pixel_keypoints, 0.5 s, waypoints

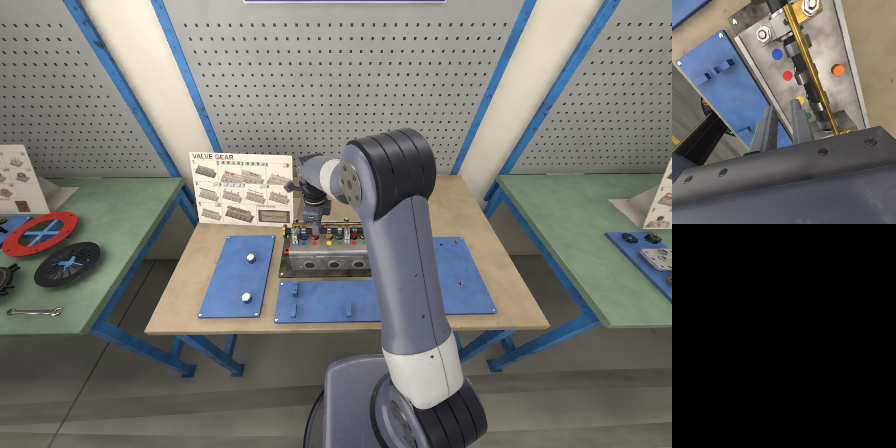R -61 13 768, -1 68 73, 16 -72 67, 18. Base. Head 0 48. Camera 778, 0 -67 -74

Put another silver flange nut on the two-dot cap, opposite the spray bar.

R521470477519519479516506480 B500500500 E500500
